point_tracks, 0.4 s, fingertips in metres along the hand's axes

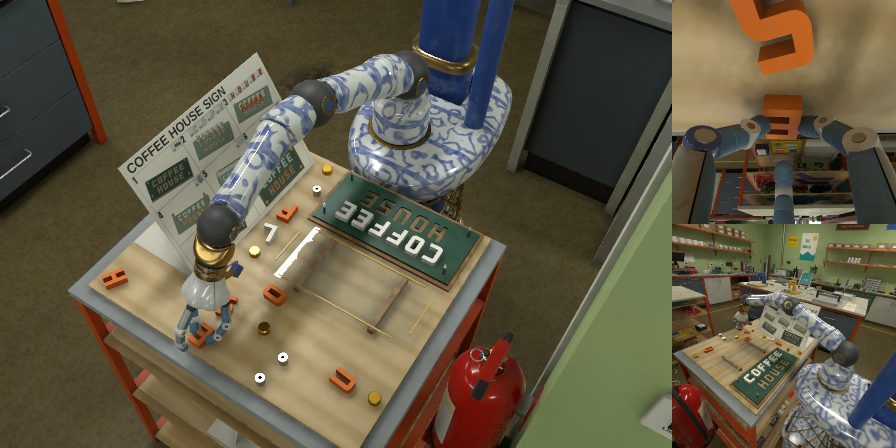R -268 216 1318, -23 84 48, 48 53 -70, 40, tips 0 -22 147, 18 12 147, -35 20 147. Base. Camera 1209, 1 -62 -79
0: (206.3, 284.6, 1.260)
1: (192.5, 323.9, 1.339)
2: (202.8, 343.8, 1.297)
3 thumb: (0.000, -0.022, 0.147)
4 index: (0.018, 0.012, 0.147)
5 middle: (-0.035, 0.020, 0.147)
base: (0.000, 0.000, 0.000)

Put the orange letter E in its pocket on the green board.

0: (206.2, 283.1, 1.256)
1: (193.6, 325.2, 1.329)
2: (201.2, 339.9, 1.298)
3 thumb: (0.000, -0.017, 0.145)
4 index: (0.012, 0.004, 0.143)
